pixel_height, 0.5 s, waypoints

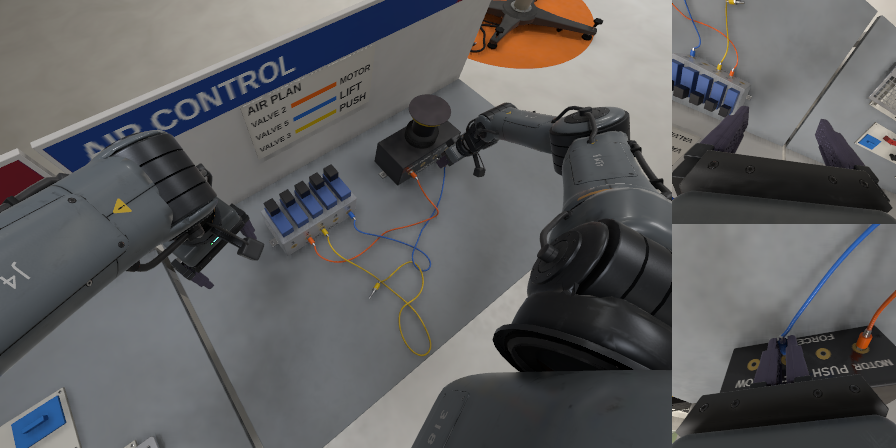R 360 840 642, -19 94 27, -82 0 -58, 12. L -186 500 182, 0 100 0, -59 0 -80, 94. Base. Camera 896, 0 90 44, 100 0 0

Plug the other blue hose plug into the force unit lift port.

R438156059501499500488 L226255396 B500500500
